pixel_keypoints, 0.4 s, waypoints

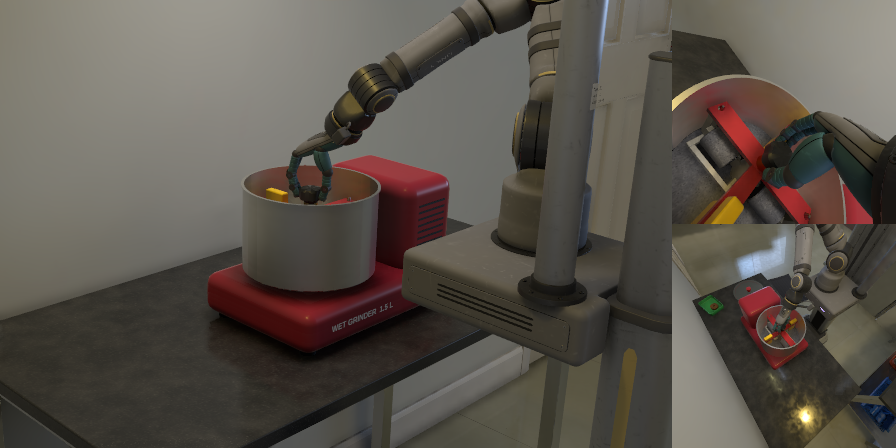R -44 -54 1672, -3 95 32, -85 -20 50, 35, tips 12 15 105, 20 61 105, 6 63 105. Base. Camera 731, 4 -94 -33

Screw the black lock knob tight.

R475346501473455498473446503t502521495i498489498m499487497 B500500500
